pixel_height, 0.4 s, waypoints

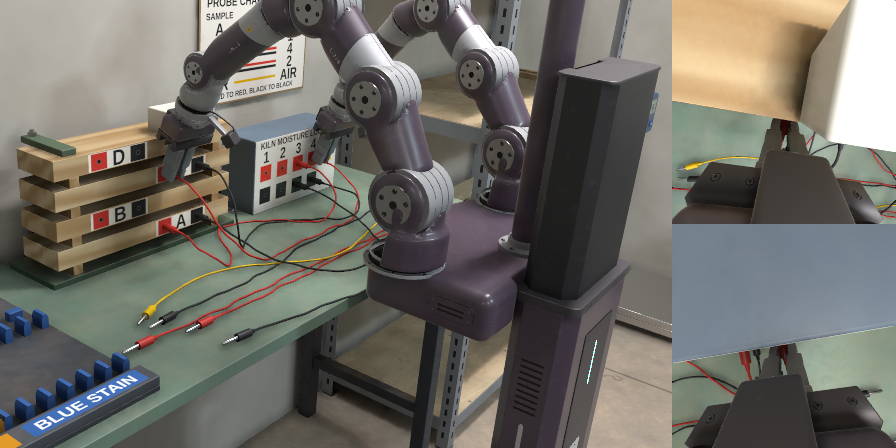R 6 550 1817, -30 93 22, 59 0 81, 12. L -269 486 1443, -30 93 23, 59 0 81, 12. Base. Camera 651, 3 37 93, 100 -7 0

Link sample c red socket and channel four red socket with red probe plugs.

R320156101500501500512 L173171165499499499515 B499500500
